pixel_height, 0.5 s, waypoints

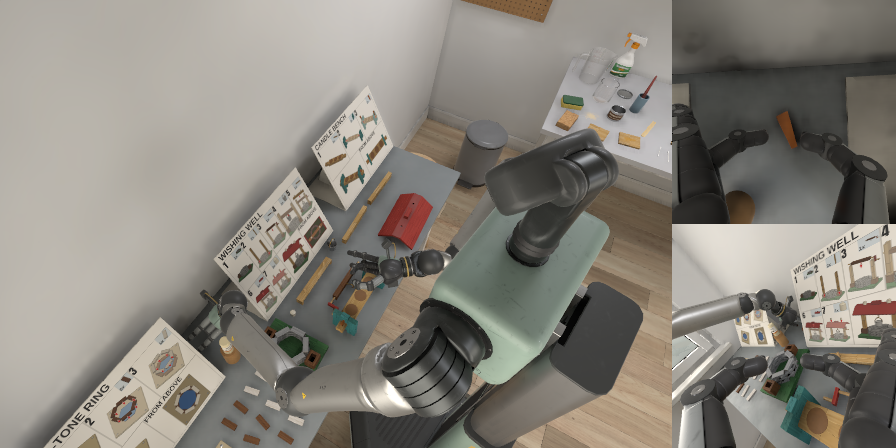R 59 1074 593, -98 13 -15, -7 47 88, 33, tips 0 -26 129, 23 102 129, 0 25 131, -23 103 129. L -355 1272 544, -38 91 19, 60 8 80, 32, tips 0 26 129, 23 -100 131, 0 -24 131, -23 -103 129. Base. Camera 1295, 1 81 59, 100 -1 0

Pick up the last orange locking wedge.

R350276222500500500501t500500500i500500500m500500500r500500500 L221322002501500501501t500500500i500497497m500500500r500501501 B500500500
